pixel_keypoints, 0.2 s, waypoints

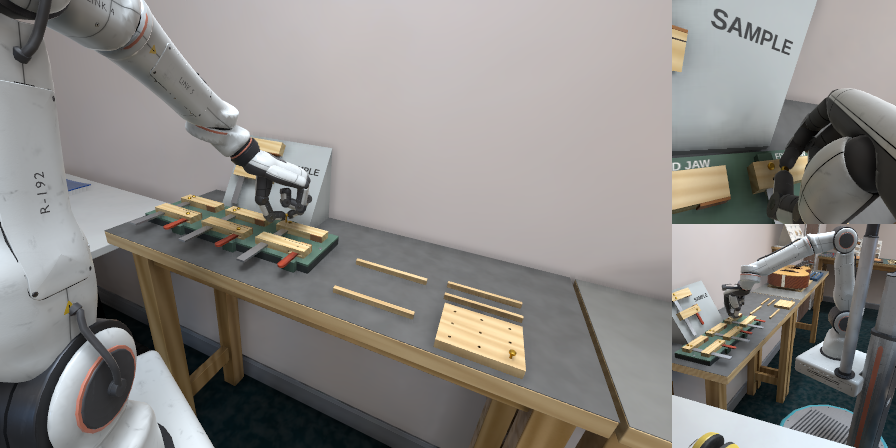R -121 -9 806, 2 89 45, 90 -21 38, 0, tips 24 54 153, 26 80 156, 10 64 89, -14 60 80, -31 59 72. Base. Camera 392, 6 -91 -42

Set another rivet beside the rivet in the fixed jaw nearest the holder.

R446424498447495499454492499t501507497i501493497m500500500r500500500l501500500 B500500500
